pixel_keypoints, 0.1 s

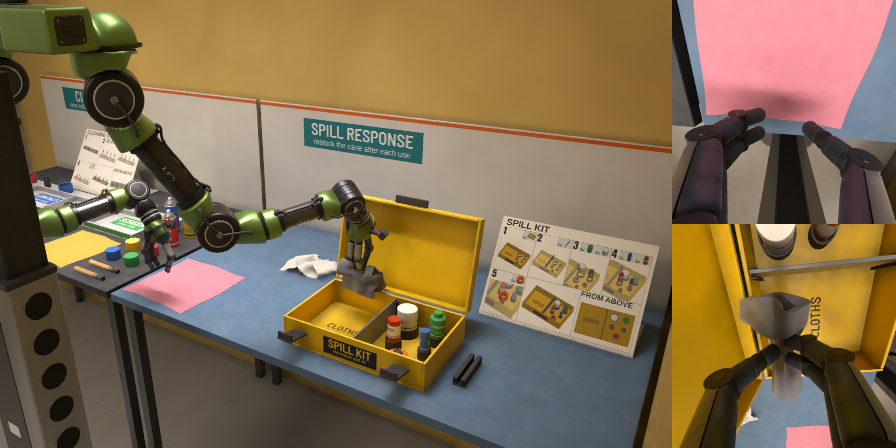R 71 118 1670, 1 93 38, -54 32 -78, 3, tips 0 -12 144, 12 7 146, -12 7 146. L -546 130 1849, 1 93 38, 84 20 -50, 40, tips 0 29 145, 12 -28 146, -12 -28 147. Base. Camera 1736, -1 -93 -38

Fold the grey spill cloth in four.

R525515506526572504524574508t500519490i500484492m500485493 L321508500331563501320558499t500500500i500499500m500499500 B500500500
